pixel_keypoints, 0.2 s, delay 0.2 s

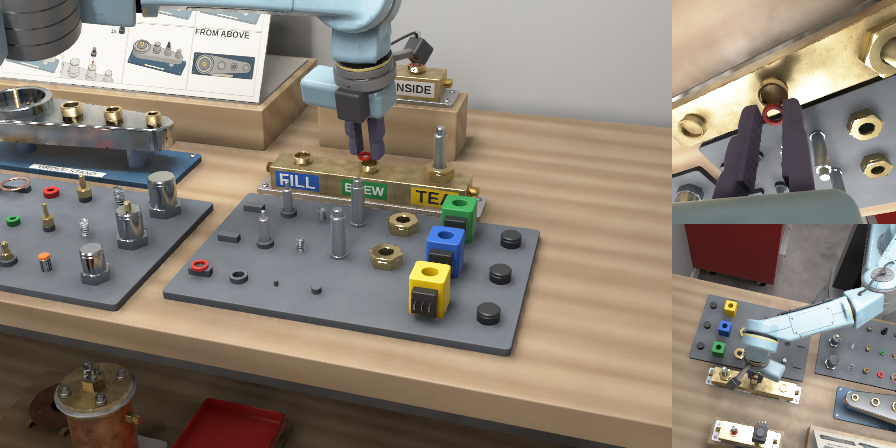R 43 -90 1034, 12 78 61, 85 24 -47, 17. Camera 496, -3 -87 -49

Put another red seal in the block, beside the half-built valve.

R530253511527384509551393511
